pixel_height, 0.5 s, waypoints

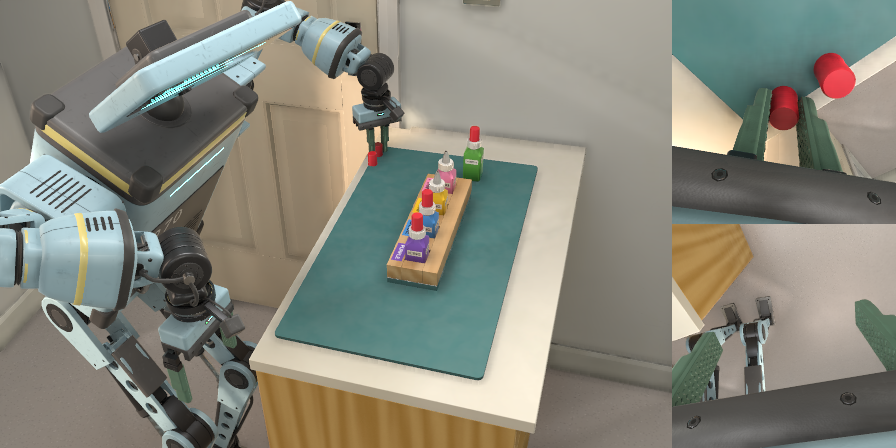R -251 880 824, 0 100 0, -45 0 -89, 110. L 40 1045 1692, 0 100 0, -94 0 -33, 22. Base. Camera 1074, -4 60 80, 100 6 0

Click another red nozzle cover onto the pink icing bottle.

L377140050500500500497 B500500500
